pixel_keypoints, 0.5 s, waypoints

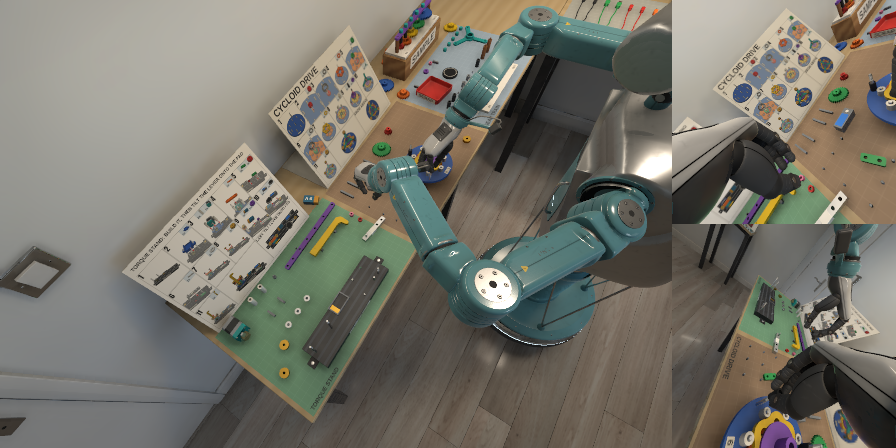R 273 -165 970, 9 47 88, -87 47 -16, 4, tips 15 37 124, 24 55 125, 7 55 125. L 94 -85 917, 13 47 87, 62 65 -44, 16, tips 15 -31 125, 24 -63 126, 7 -63 126. Base. Camera 916, -13 -47 -87

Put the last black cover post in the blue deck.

R601373513596414511592417512t499506498i499498499m500496498 L532409500t500501500i500500500m500500500 B500500500
